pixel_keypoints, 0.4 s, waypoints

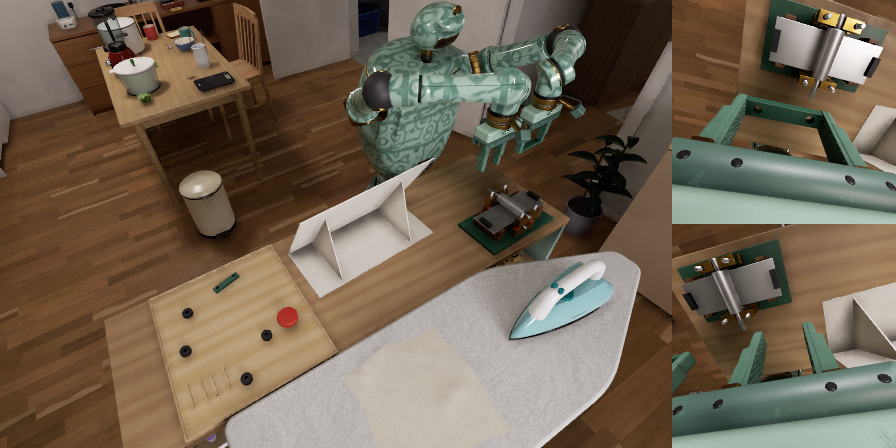R 401 -161 986, 7 69 72, -86 41 -31, 42. L 555 -232 1074, 7 68 73, -84 43 -32, 79. Base. Camera 889, -6 -69 -72

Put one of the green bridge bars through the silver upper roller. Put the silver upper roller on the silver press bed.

R630328441631387447612399446 L678375543655434541676418537 B500500500
